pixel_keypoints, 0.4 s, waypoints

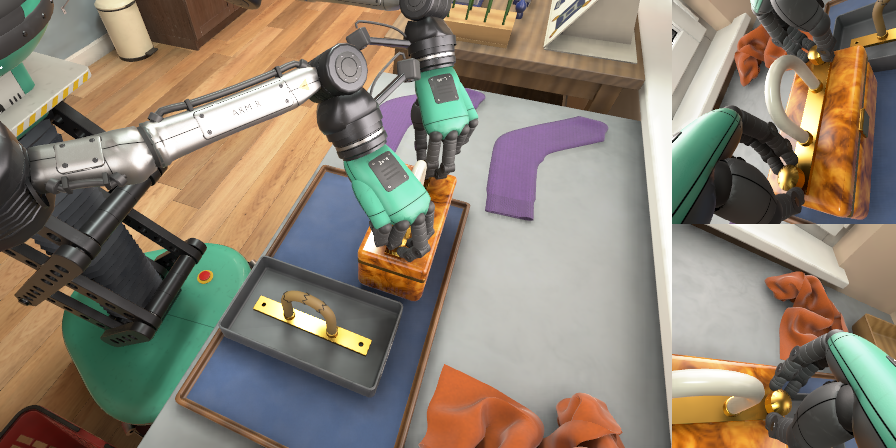R 82 17 528, 4 63 78, 63 59 -51, 19, tips 13 30 124, 24 63 125, 6 65 125, -10 40 58, -22 40 53. L 141 -94 617, 4 63 77, -26 -74 62, 20, tips 16 -30 124, 24 -65 125, 6 -64 124, -10 -40 59, -22 -40 53. Camera 1270, -3 -63 -78

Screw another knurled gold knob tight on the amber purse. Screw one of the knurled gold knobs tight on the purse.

R569420501540517485578518517t501493500i500507500m500505500r500500502l500500502 L601308498575399496603418503t500506500i500494500m500494500r500500502l501500501
